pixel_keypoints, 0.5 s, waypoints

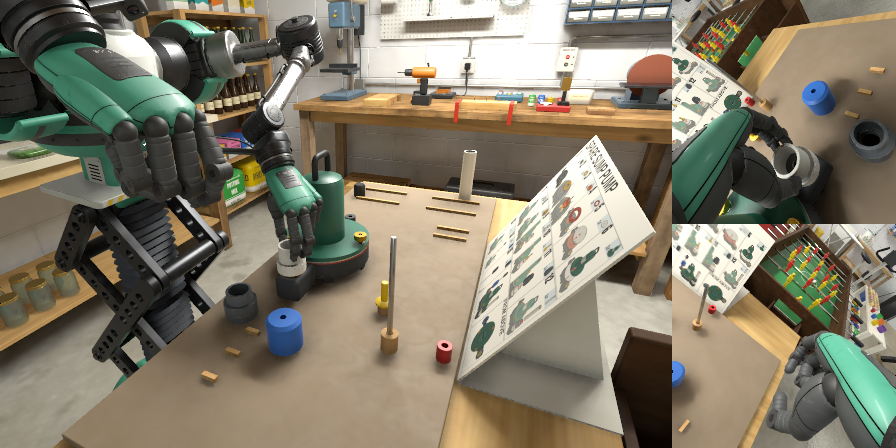R -140 -14 336, 3 90 44, 94 13 -32, 14, tips 18 26 107, 17 68 108, 7 43 74, -10 41 66, -22 39 60. L -79 41 667, 1 90 43, -57 -34 74, 34, tips 15 -22 124, 24 -71 125, 6 -70 125, -10 -42 56, -22 -42 51. Base. Camera 1254, -3 -90 -43

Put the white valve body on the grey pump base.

R308255499324471502359479497t500499501i500500500m500500499r500500500l500500500 L450440502453528499456545507t502473492i499513497m500512496r500500500l501501501 B500500500
